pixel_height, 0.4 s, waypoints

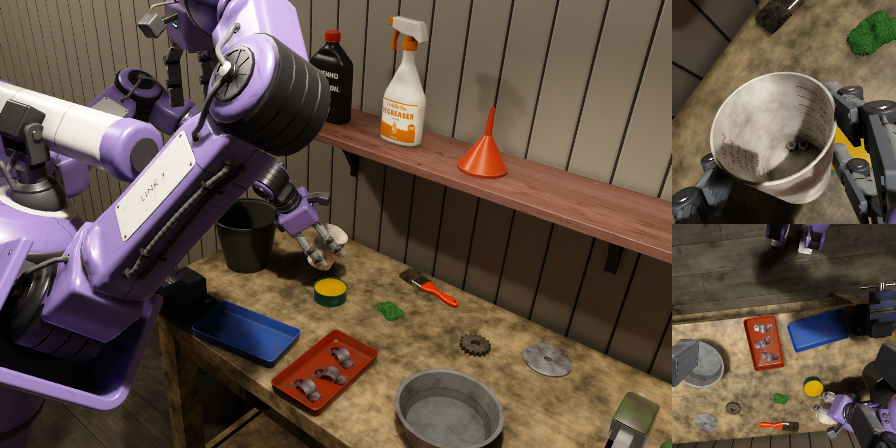R -178 295 856, 0 100 0, -52 0 86, 128. L 8 757 1266, 55 81 23, 15 18 -97, 72. Camera 881, 2 48 88, 100 -4 0

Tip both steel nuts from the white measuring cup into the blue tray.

R209116586500500500500 L295263111505533531494
